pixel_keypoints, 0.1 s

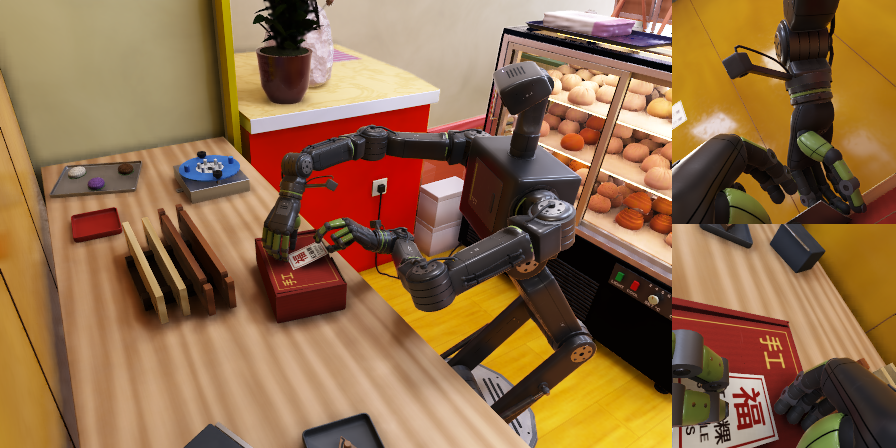R -124 70 1256, -2 84 54, -33 50 -80, 37, tips 15 22 124, 21 74 126, 4 73 125, -13 73 121, -27 74 109. L -36 51 1246, -90 43 -9, 30 75 59, 23, tips 15 -29 124, 24 -67 125, 7 -67 125, -10 -40 66, -21 -39 59. Base. Camera 820, 3 -85 -52

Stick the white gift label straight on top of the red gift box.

R449479499456527503446548499t500500500i499500500m500502501r500500500l500500500 L526499500487536499483521502t501496500i500504500m500505500r500500500l500499499 B500500500
